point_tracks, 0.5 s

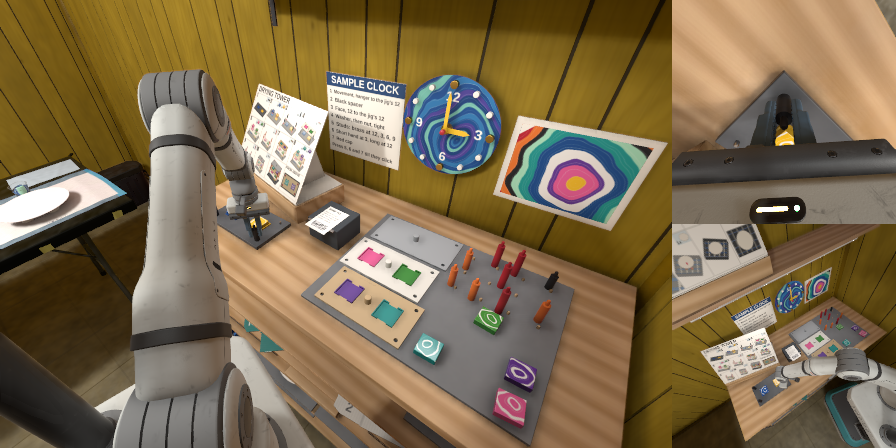R -244 24 966, 4 78 63, -98 15 -12, 16. Camera 660, -4 -78 -63
0: (245.9, 198.2, 0.890)
1: (260.4, 230.1, 0.968)
2: (248.4, 231.9, 0.963)

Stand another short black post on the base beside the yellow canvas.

0: (245.8, 197.5, 0.890)
1: (262.0, 229.3, 0.967)
2: (246.6, 231.6, 0.962)
